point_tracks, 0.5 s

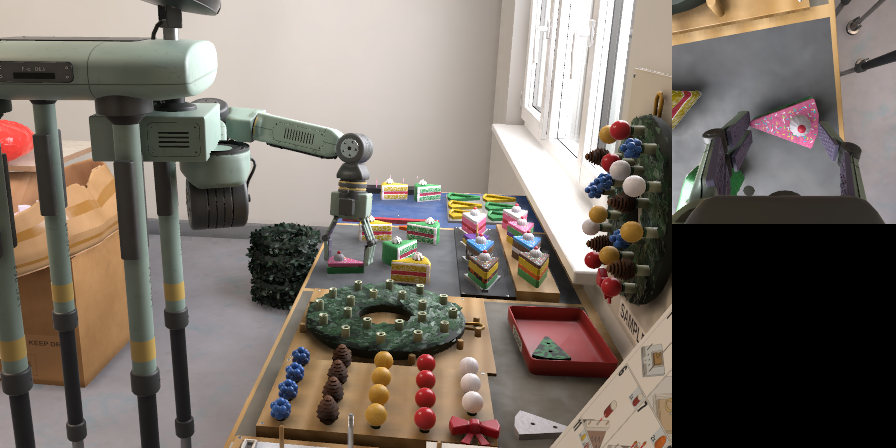R 27 75 1575, -6 99 12, -96 -9 28, 83. Base. Camera 553, 1 -96 -29
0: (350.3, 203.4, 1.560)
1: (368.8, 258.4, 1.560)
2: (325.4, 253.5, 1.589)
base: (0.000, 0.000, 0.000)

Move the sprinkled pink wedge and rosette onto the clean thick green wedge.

0: (350.1, 203.8, 1.560)
1: (372.1, 259.1, 1.559)
2: (322.1, 253.7, 1.591)
